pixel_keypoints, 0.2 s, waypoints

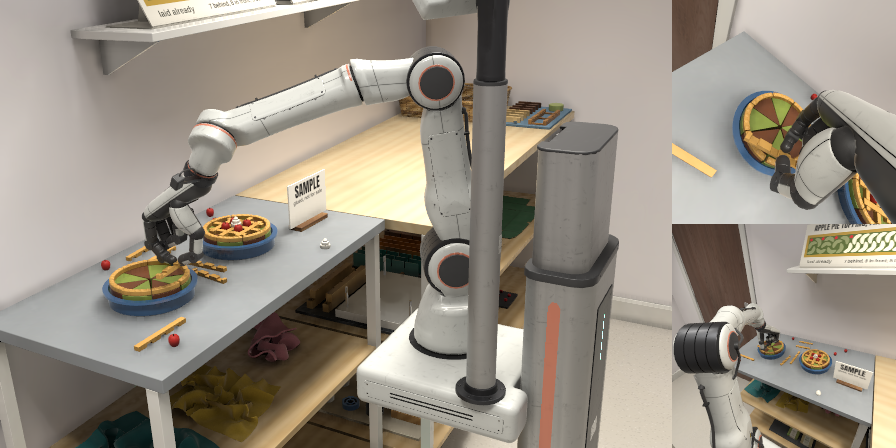R -314 83 1578, 14 94 30, -87 -3 48, 0, tips 24 51 154, 26 79 157, 9 63 90, -14 59 80, -31 59 72. Base. Camera 1564, -4 -93 -35

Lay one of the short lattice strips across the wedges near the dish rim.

R323477510339562509331560509t501507497i501493497m500500499r499501499l501499500 B500500500
